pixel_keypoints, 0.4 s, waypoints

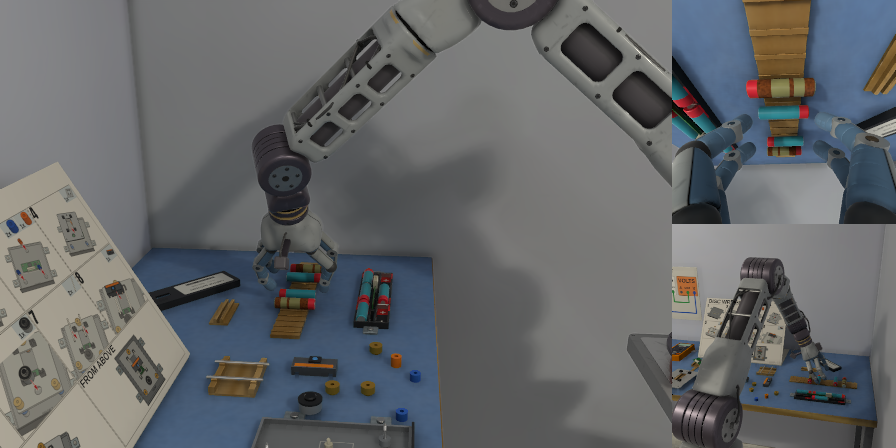R -62 85 1155, 6 69 72, -99 -3 11, 69, tips 18 -43 146, 18 43 147, -18 43 147, -18 -42 146. Base. Camera 492, 0 -95 -32

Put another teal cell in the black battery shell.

R454510503490585502435581503t500500500i500500500m500500500r500500500 B500500500
